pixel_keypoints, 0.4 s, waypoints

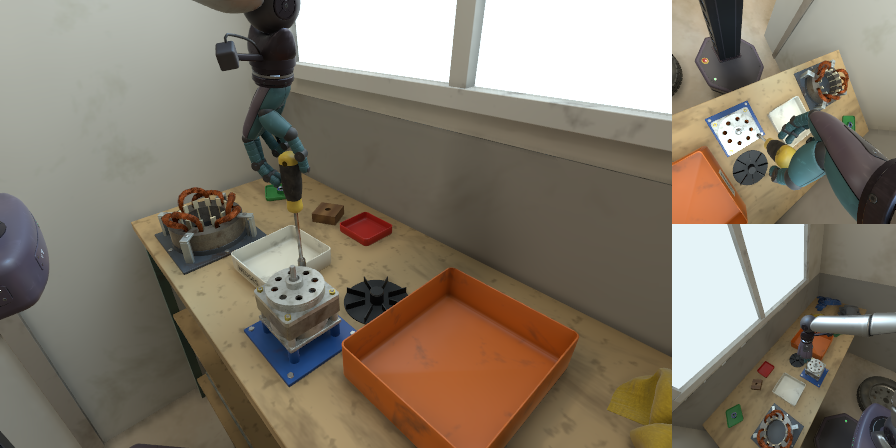R -75 -85 608, 50 81 32, -77 24 59, 44, tips 15 18 124, 24 76 126, 6 77 126, -10 40 66, -22 40 59. Base. Camera 1360, -5 -86 -51

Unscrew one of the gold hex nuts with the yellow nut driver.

R447307558450416484457421518t500500501m500500500r500500500l501500501 B500500500
